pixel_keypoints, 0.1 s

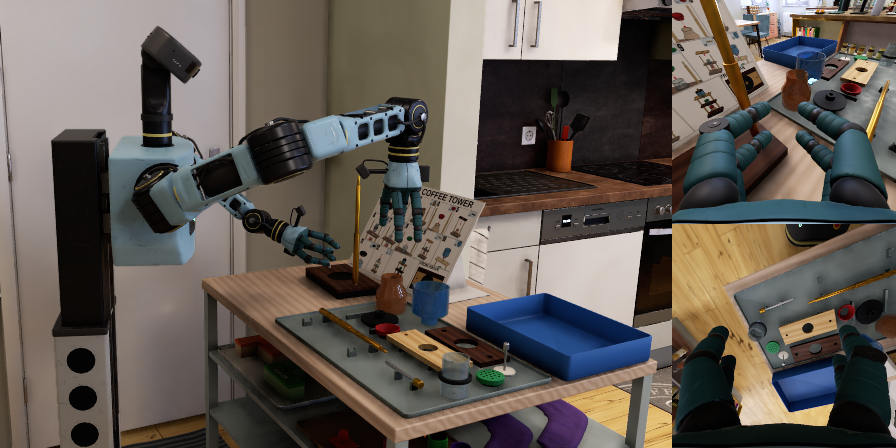R 126 7 1572, -3 97 23, -17 -23 96, 112, tips 19 -66 131, 19 66 131, -19 66 131, -19 -66 131. L -16 79 2103, 89 39 -24, -35 24 -90, 27, tips 19 22 131, 19 -22 131, -19 -21 131, -19 22 130. Base. Camera 1509, 3 -97 -23

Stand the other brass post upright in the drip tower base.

R565414500571516500554493500 L454516492487557492493551488t500499500i500500500m500500500r500500500 B500500500
